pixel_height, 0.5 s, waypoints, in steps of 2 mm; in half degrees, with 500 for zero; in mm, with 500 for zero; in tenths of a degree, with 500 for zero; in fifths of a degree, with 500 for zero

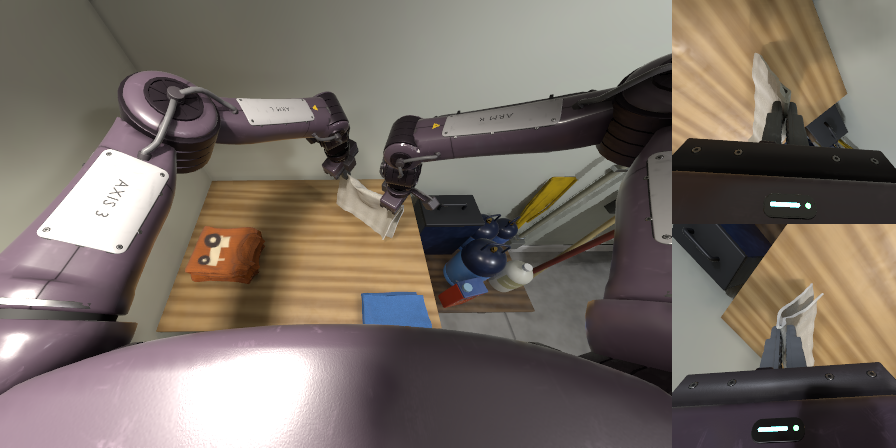R 185 543 405, 21 94 26, -60 33 -73, 5. L 33 543 529, 21 94 26, 59 -33 73, 5. Base. Head 0 58. Camera 1236, 0 85 53, 100 0 0

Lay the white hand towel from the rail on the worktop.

R396205343501501499495 L346174342502502499495 B500500500
